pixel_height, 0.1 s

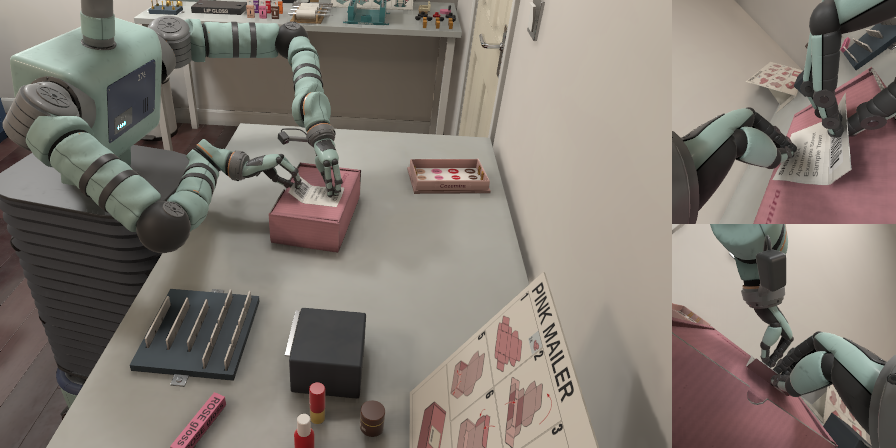R -80 630 1077, 74 66 -10, 63 -74 -23, 0, tips 12 33 104, 18 42 105, 4 43 104. L -3 640 1063, 14 93 -35, -34 38 86, 0, tips 11 -40 102, 17 -43 106, 3 -42 105. Base. Camera 726, 1 56 83, 100 -1 0

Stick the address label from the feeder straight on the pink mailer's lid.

R295183095500500500500t500499500i500502500m500502500 L331195075501500501500t505475484i498522487m501512494 B500500500
